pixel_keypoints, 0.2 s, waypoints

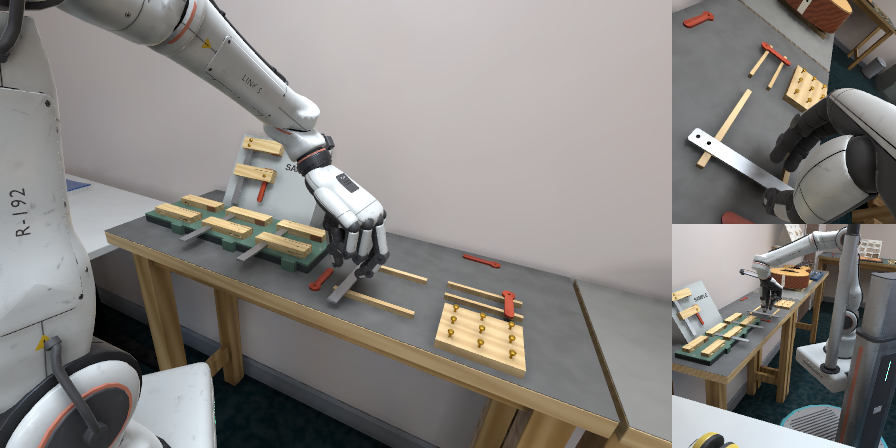R 28 76 639, -8 91 42, 88 26 -41, 32, tips 21 40 176, 34 93 178, 9 93 178, -14 57 93, -30 55 85. Base. Camera 392, 6 -91 -42

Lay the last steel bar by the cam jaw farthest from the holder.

R522473501504552502527564501t499501500i500499500m500499500r500500500l500500500 B500500500
